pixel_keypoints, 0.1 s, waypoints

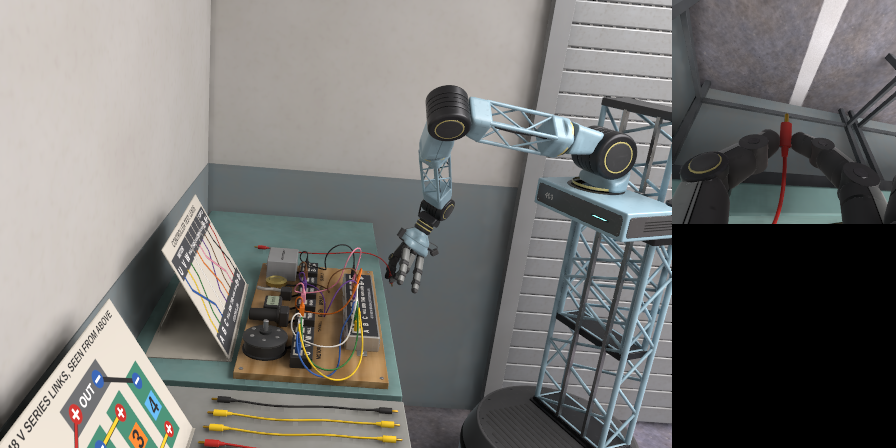R 187 169 2161, -54 84 10, 26 28 -92, 9, tips 0 -16 176, 30 124 157, 0 16 178, -30 124 157. Base. Camera 1612, 8 -94 -32

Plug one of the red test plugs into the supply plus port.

R577502486559549489561551493t500522488i500490508m500465480r500490508 B499500500
